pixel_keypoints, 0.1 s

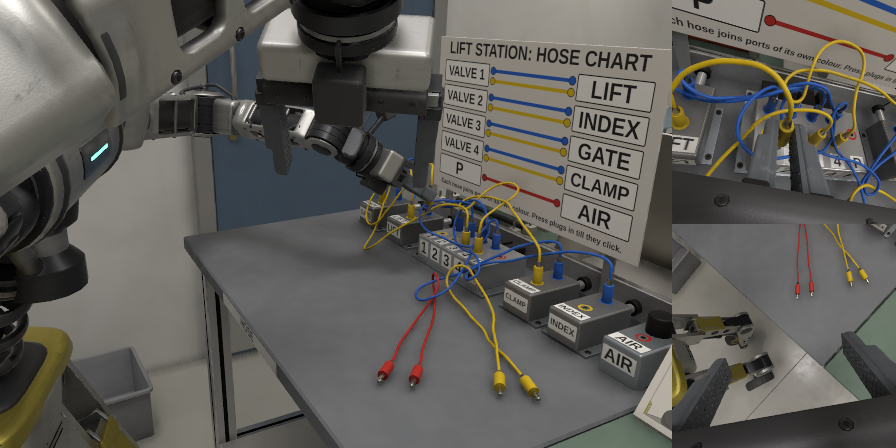R 12 -49 483, 4 63 77, 99 10 -13, 100. L 157 -54 1060, 81 45 38, 33 19 -93, 12. Base. Camera 431, 0 -94 -33

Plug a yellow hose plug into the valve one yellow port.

R510209500 L539422507595467515590462504
